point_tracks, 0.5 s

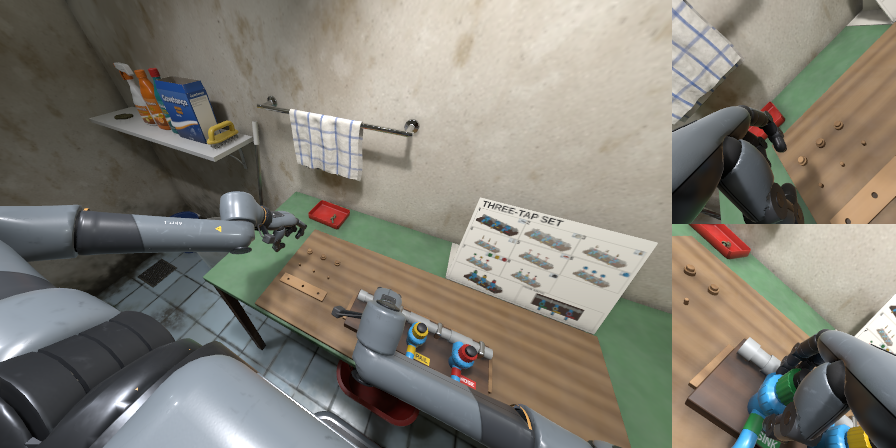R 113 247 607, 1 72 70, 43 -63 64, 44, tips 16 16 124, 26 78 125, 6 75 124, -14 43 57. L -143 55 693, 0 71 70, -61 56 -56, 22, tips 17 -19 107, 26 -73 109, 6 -44 74, -13 -40 66. Base. Camera 704, 0 -72 -70
0: (382.9, 291.6, 0.524)
1: (372.8, 324.9, 0.587)
2: (380.2, 303.7, 0.628)
3: (0.016, 0.016, 0.124)
4: (0.026, 0.078, 0.125)
5: (0.006, 0.075, 0.124)
6: (-0.014, 0.043, 0.057)
10: (282.3, 212.0, 0.609)
11: (283.6, 245.1, 0.681)
12: (293.6, 236.8, 0.705)
13: (0.017, -0.019, 0.107)
14: (0.026, -0.073, 0.109)
15: (0.006, -0.044, 0.074)
16: (-0.013, -0.040, 0.066)
base: (0.000, 0.000, 0.000)

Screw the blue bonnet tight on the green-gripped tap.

0: (383.6, 291.1, 0.523)
1: (386.3, 323.5, 0.587)
2: (368.1, 303.6, 0.626)
3: (0.017, 0.015, 0.124)
4: (0.026, 0.080, 0.125)
5: (0.006, 0.080, 0.124)
6: (-0.013, 0.040, 0.067)
10: (282.4, 211.9, 0.609)
11: (283.8, 245.0, 0.681)
12: (293.7, 236.8, 0.705)
14: (0.027, -0.073, 0.109)
